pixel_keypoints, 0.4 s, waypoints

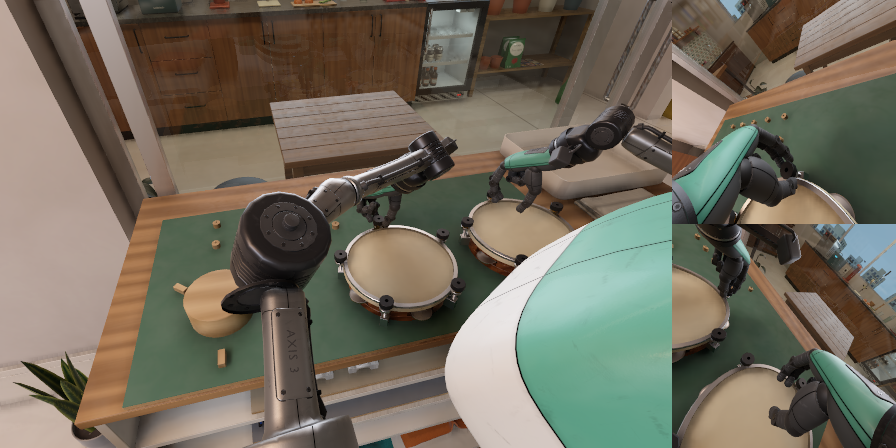R 365 -49 752, 2 77 63, -62 -49 62, 36, tips 15 21 124, 24 73 126, 7 72 125, -10 40 66, -22 39 60. L 94 -13 777, 1 77 64, 73 42 -53, 19, tips 15 -28 125, 24 -62 126, 7 -63 126, -10 -40 66, -22 -39 59. Base. Camera 569, -1 -77 -64

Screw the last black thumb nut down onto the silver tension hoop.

R689387500t500500501i500500500m500500500r500500499l500500500 L545421501543496504541487498t502477492i498512496m499513495r500500497l501500497 B500500500
